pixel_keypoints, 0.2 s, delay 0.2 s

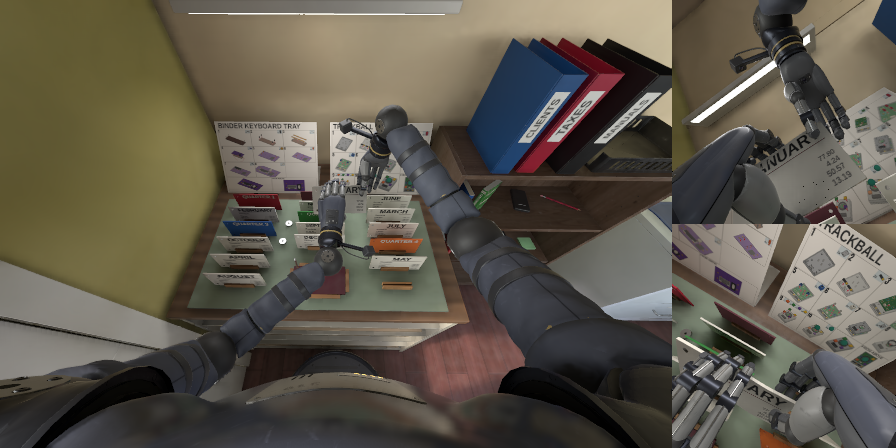R 78 -104 687, -18 89 41, 1 -42 91, 20, tips 16 30 124, 21 64 126, 4 64 125, -13 65 122, -28 66 109. L 14 -78 700, 10 -39 92, 1 92 39, 86, tips 15 5 124, 21 -96 125, 4 -96 125, -13 -95 121, -28 -93 108. Base. Head 0 54. Camera 717, 0 -58 -81

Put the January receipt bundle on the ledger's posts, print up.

R538378482529443481527436493t500500500i500500500m500500500r500500500l500500500 L500482498503483494503441504t500497501i500501500m500499500r500502500l500500500 B500500500
